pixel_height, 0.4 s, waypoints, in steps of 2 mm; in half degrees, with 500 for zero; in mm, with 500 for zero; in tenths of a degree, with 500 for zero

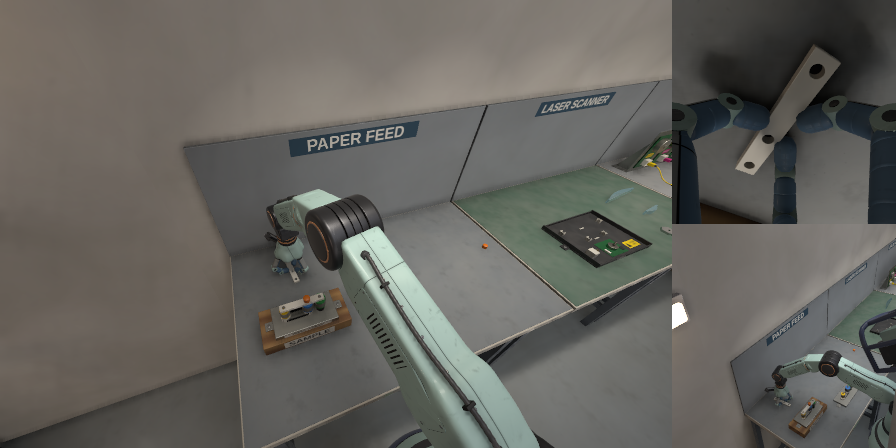R -151 712 548, 0 100 0, 88 0 47, 22, tips 0 -21 132, 16 10 131, -15 10 131. Base. Camera 1571, 0 67 74, 100 0 0

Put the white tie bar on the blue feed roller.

R297263450500490500485t500504499i500497499m500497500 B500500500
